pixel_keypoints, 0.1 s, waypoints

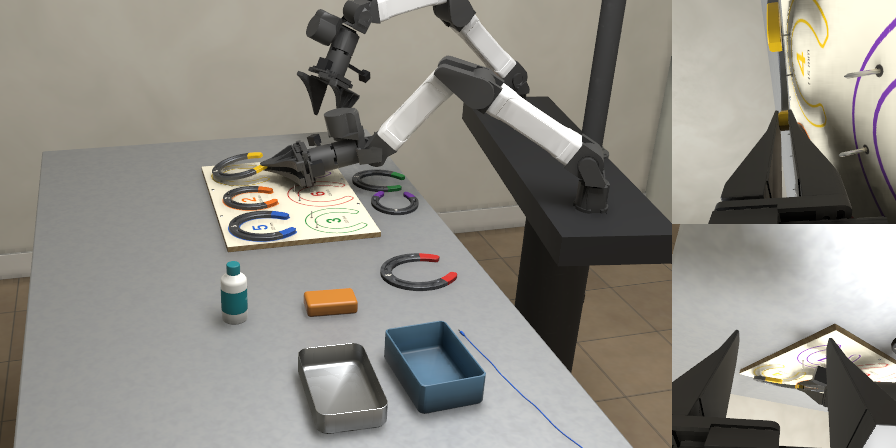R -17 -264 2122, -37 93 4, 74 32 -59, 75. L -152 -128 1919, -96 26 -11, 18 86 48, 8. Camera 778, 2 -90 -44

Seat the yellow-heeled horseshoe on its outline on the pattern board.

R510266500478328501507343500 L482391500432423502428403500
